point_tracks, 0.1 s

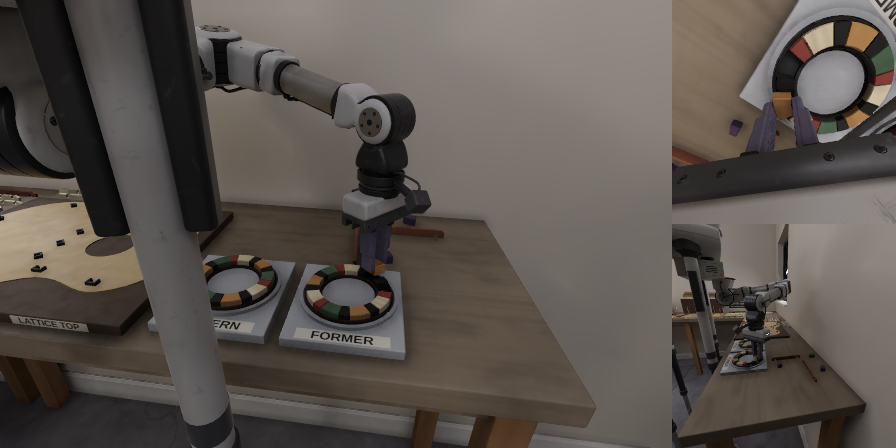R 63 58 572, -2 90 43, -74 28 -62, 20. Base. Camera 1220, 2 -90 -44
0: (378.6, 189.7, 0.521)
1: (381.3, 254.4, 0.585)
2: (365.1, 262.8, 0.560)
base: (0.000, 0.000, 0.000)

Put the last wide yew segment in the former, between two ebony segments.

0: (378.8, 192.0, 0.522)
1: (377.7, 258.3, 0.580)
2: (369.4, 262.6, 0.567)
